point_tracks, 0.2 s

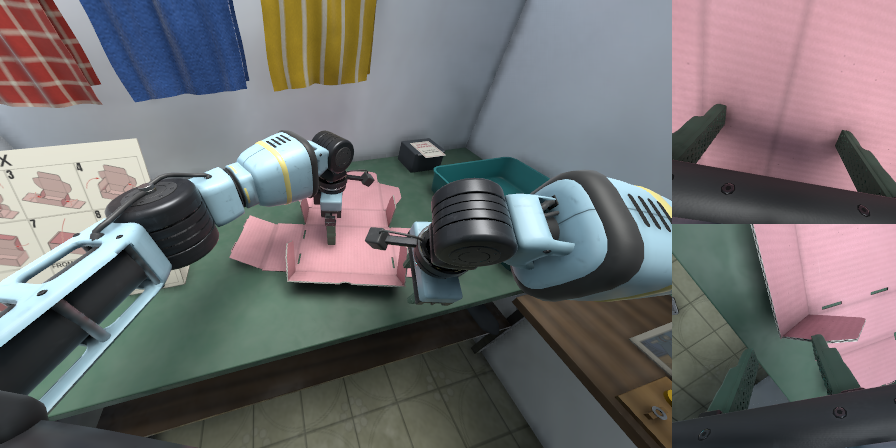R 139 104 412, 1 50 87, 4 -87 50, 54. L -8 0 614, 1 72 69, -5 69 -72, 110. Base. Head 7 44. Camera 1220, 0 -72 -69
0: (435.8, 255.3, 0.308)
1: (414.0, 301.2, 0.394)
2: (408.7, 260.6, 0.431)
10: (331.3, 186.2, 0.530)
11: (330.5, 241.0, 0.567)
12: (333.4, 207.6, 0.660)
base: (0.000, 0.000, 0.000)
head: (0.129, 0.768)

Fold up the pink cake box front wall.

0: (432.2, 244.8, 0.323)
1: (412.0, 291.6, 0.408)
2: (407.0, 252.7, 0.445)
10: (331.5, 190.6, 0.538)
11: (330.6, 244.2, 0.575)
12: (333.5, 210.6, 0.668)
